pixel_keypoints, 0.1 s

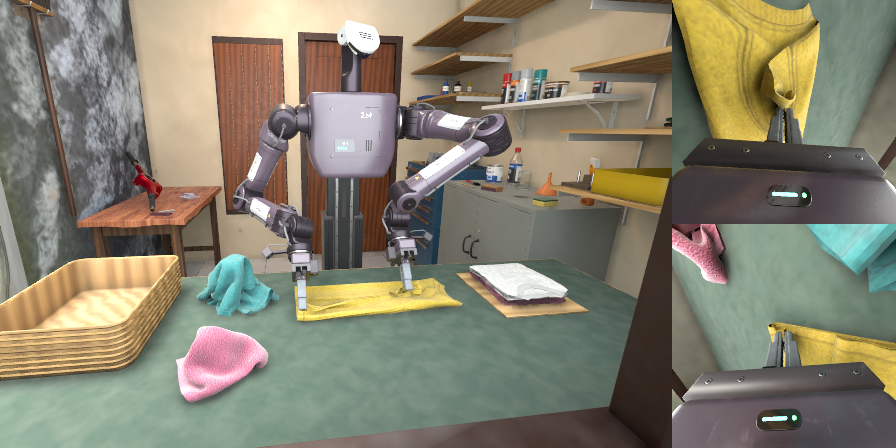R -84 204 859, 8 92 -37, -11 38 92, 3. L 198 173 945, 8 92 -38, 11 -39 -92, 3. Base. Camera 453, 0 -96 -27

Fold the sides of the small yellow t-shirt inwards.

R464551501466619505466620497 L564529499571590503570592495 B500500500
